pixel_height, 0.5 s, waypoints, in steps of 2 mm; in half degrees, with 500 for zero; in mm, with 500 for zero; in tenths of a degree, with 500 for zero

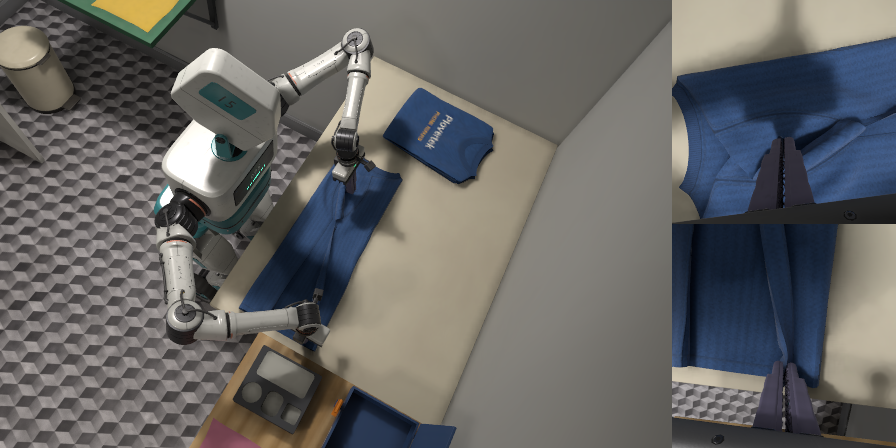R 50 1593 326, 0 100 0, 87 0 -49, 4. L 196 1563 818, 17 98 -10, -49 0 -87, 3. Base. Camera 2405, 8 91 40, 100 -9 0

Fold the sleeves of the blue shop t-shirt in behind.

R307338412500500500496 L366189444494500490497
